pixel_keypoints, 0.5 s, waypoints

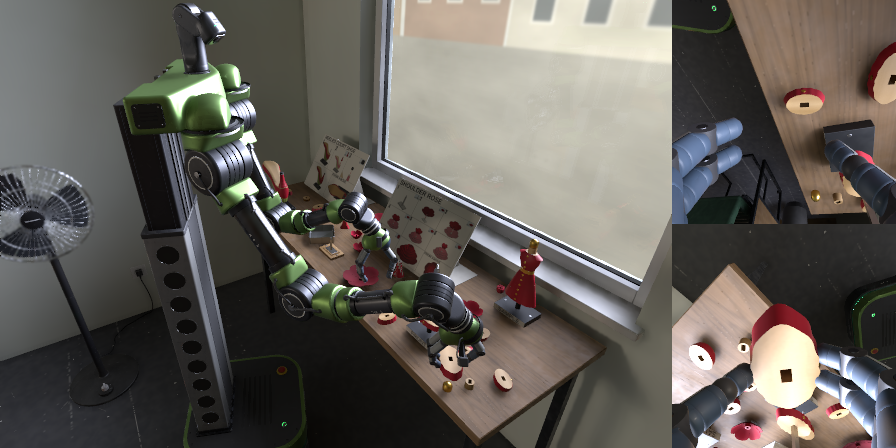R 268 312 945, 2 75 66, -100 -3 7, 45, tips 0 -31 145, 12 32 147, -12 31 146. L 130 163 1302, 4 98 19, 98 -7 17, 64, tips 0 41 145, 12 -40 147, -12 -41 147. Base. Camera 1737, -2 -87 -49

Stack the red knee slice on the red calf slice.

R622551574615591586599597567t500514497i500488498m500488498 L574541557586589558566596554t500500500i500500500m500500500 B500500500
